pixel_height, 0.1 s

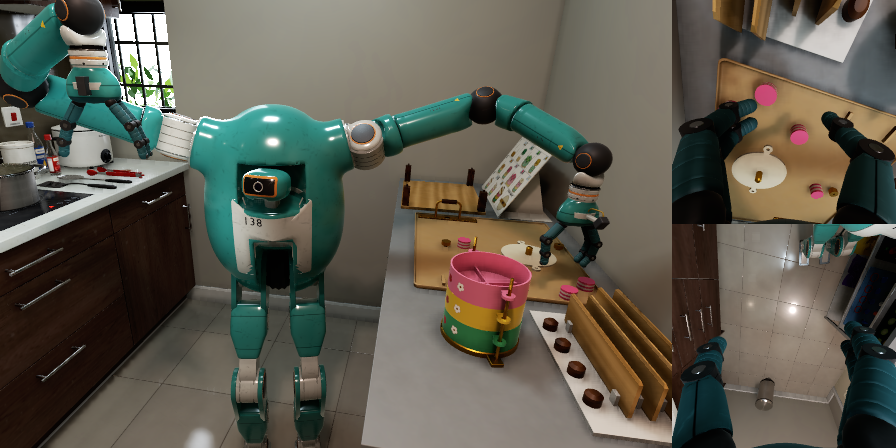R -436 163 782, 0 100 0, 100 0 8, 126, tips 0 -75 146, 12 74 147, -12 74 147. L 549 409 869, -1 100 0, -100 -1 -8, 72, tips 0 52 146, 12 -37 146, -12 -38 147. Base. Camera 519, 1 36 93, 100 -3 0

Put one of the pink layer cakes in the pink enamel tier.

L571269080501511499485t500490500i500505500m500505500 B500500500
